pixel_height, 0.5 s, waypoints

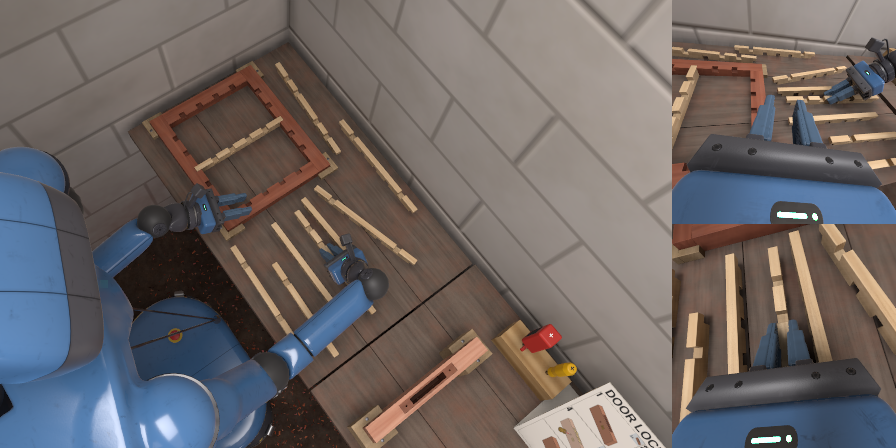R 104 1455 450, -43 71 56, 80 0 60, 15. L -117 1335 531, 86 36 36, 39 0 -92, 28. Base. Camera 1482, 8 94 34, 100 -9 0

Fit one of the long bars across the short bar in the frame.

R327248047500500501485 L242203147500500500500 B500500500
